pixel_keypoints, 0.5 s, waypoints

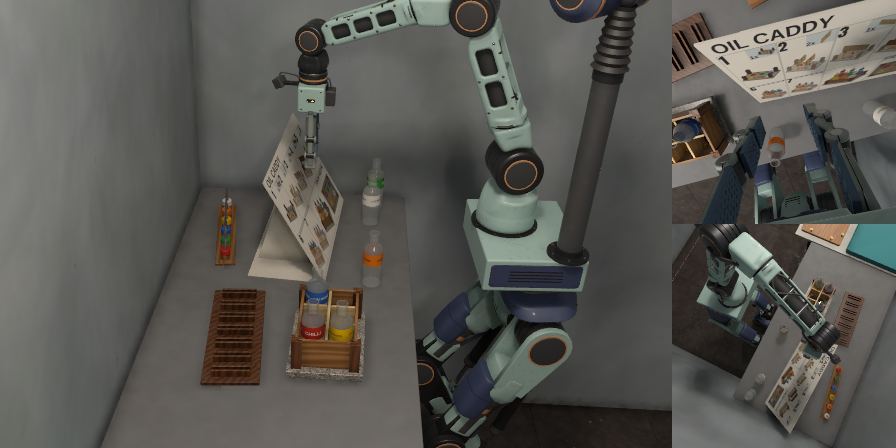R -57 -163 1831, -3 86 52, 7 -51 86, 49. Base. Camera 1110, 4 -86 -51

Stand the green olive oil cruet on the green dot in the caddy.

R476323500473404500476385500 B511436474
